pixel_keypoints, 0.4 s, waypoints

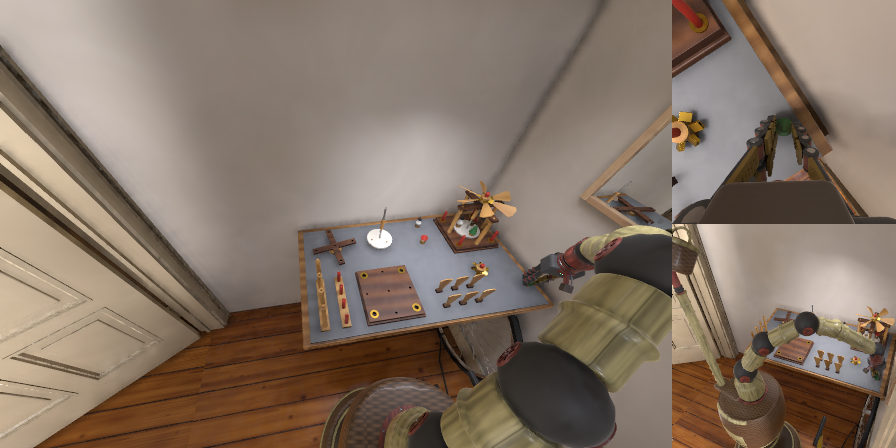R 760 218 868, 10 51 86, 93 26 -27, 23. Base. Camera 829, 0 -69 -72

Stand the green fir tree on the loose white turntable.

R718564489692579487698581494 B500500500
